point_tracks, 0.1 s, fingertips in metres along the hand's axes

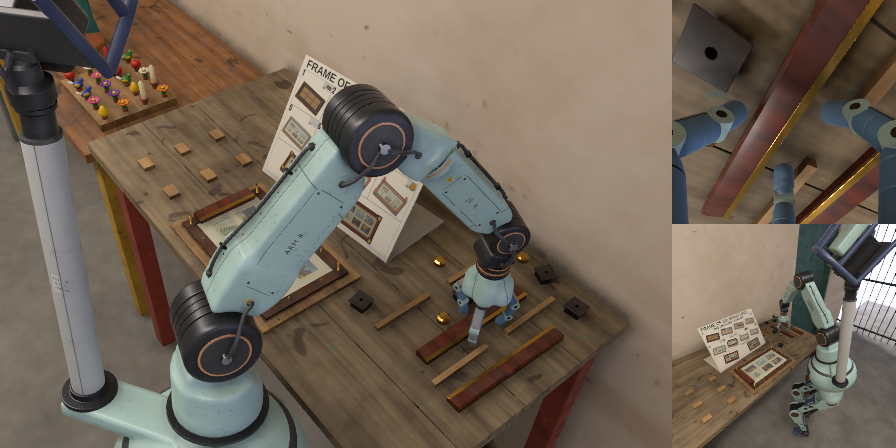R 277 188 1333, -1 72 69, 60 56 -57, 64, tips 0 -40 147, 35 20 147, -34 20 147. Base. Camera 1075, 1 -72 -69
0: (488.6, 278.8, 1.250)
1: (462.8, 306.4, 1.357)
2: (494.2, 334.1, 1.309)
3 thumb: (0.000, -0.040, 0.147)
4 index: (0.035, 0.020, 0.147)
5 middle: (-0.034, 0.020, 0.147)
base: (0.000, 0.000, 0.000)

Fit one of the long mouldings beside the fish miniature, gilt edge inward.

0: (487.6, 281.5, 1.255)
1: (461.9, 308.9, 1.362)
2: (493.2, 336.6, 1.314)
5 middle: (-0.035, 0.020, 0.147)
